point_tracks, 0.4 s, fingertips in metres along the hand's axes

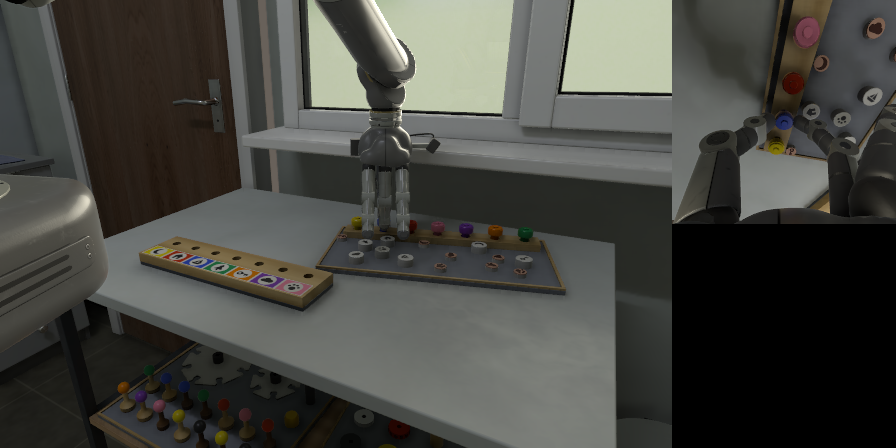R 95 -18 892, 2 94 35, -8 35 -93, 23, tips 0 -24 176, 30 124 158, 0 23 179, -30 124 158. Base. Camera 351, -2 -94 -35
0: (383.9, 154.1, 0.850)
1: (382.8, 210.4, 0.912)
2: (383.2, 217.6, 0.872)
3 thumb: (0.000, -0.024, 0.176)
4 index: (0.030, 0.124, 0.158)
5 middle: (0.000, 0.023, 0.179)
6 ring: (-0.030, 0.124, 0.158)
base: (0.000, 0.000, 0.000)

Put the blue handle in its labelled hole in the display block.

0: (371.9, 136.9, 0.831)
1: (371.5, 196.8, 0.886)
2: (371.6, 200.8, 0.861)
3 thumb: (0.000, -0.009, 0.171)
4 index: (0.030, 0.114, 0.166)
5 middle: (0.000, -0.002, 0.169)
6 ring: (-0.030, 0.114, 0.166)
